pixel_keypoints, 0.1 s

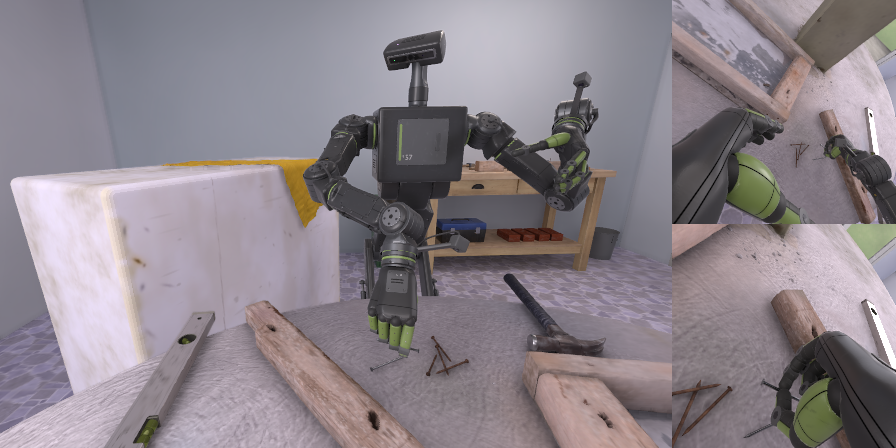R 112 215 515, 2 96 27, -26 26 -93, 0, tips 18 39 106, 19 52 108, 7 45 64, -10 42 58, -22 41 52. L 426 -123 643, -90 44 -3, -33 -63 71, 96, tips 15 12 123, 21 -106 124, 4 -106 125, -13 -107 122, -28 -104 102. Camera 395, -2 -96 -27

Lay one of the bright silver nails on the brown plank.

R558585502557676502555687503t500503498i501497498m500500500r500500500l500500500 L749375500679393500722433500
